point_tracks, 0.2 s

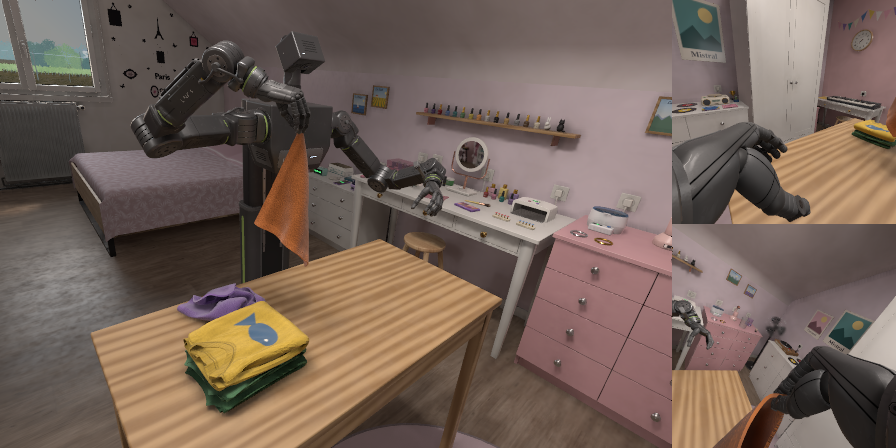R -80 -219 799, 32 81 50, 94 -23 -24, 0, tips 11 31 105, 14 42 105, 4 43 107, -10 38 102, -23 39 92. L 285 -54 1195, -63 76 -15, -45 -20 87, 60, tips 12 -3 105, 18 -75 106, 3 -75 105, -11 -76 102, -23 -75 92. Base. Camera 1387, 8 -92 -37
0: (278.2, 71.5, 0.739)
1: (295.5, 127.1, 0.801)
2: (303.7, 124.5, 0.796)
3: (0.011, 0.031, 0.105)
4: (0.014, 0.042, 0.105)
5: (0.004, 0.043, 0.107)
6: (-0.010, 0.038, 0.102)
7: (-0.023, 0.039, 0.092)
10: (440.8, 180.6, 1.213)
11: (412.3, 205.2, 1.229)
12: (427.9, 209.1, 1.160)
13: (0.012, -0.003, 0.105)
14: (0.018, -0.075, 0.106)
15: (0.003, -0.075, 0.105)
16: (-0.011, -0.076, 0.102)
17: (-0.023, -0.075, 0.092)
base: (0.000, 0.000, 0.000)

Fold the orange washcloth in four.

0: (279.2, 71.4, 0.740)
1: (296.3, 127.0, 0.802)
2: (304.5, 124.4, 0.797)
3: (0.015, 0.050, 0.098)
4: (0.016, 0.031, 0.101)
5: (0.004, 0.036, 0.104)
10: (441.1, 180.7, 1.214)
11: (412.5, 205.3, 1.230)
12: (428.3, 209.2, 1.161)
13: (0.012, -0.003, 0.104)
15: (0.003, -0.076, 0.105)
17: (-0.023, -0.078, 0.090)
